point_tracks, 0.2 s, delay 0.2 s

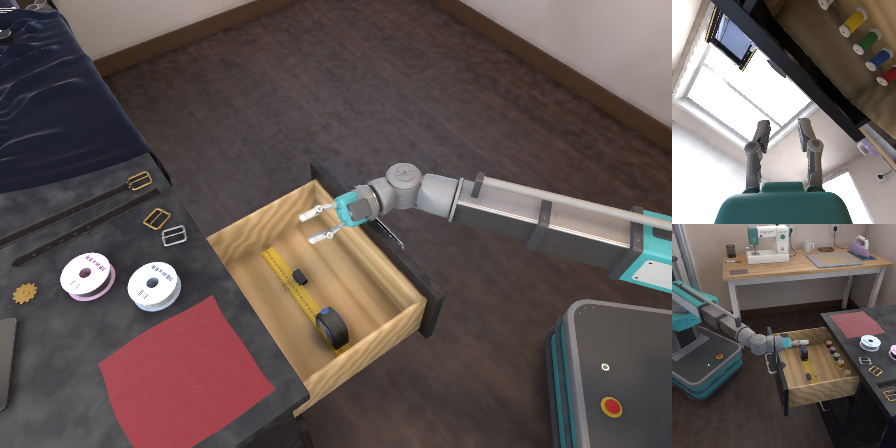R -46 7 866, -88 40 -24, 35 91 21, 30. Camera 905, -2 -59 -81
0: (367.3, 200.8, 0.895)
1: (304.1, 213.8, 0.860)
2: (314.3, 239.4, 0.871)

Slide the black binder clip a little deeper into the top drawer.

0: (345.3, 217.9, 0.892)
1: (281.3, 236.8, 0.885)
2: (294.4, 261.0, 0.885)
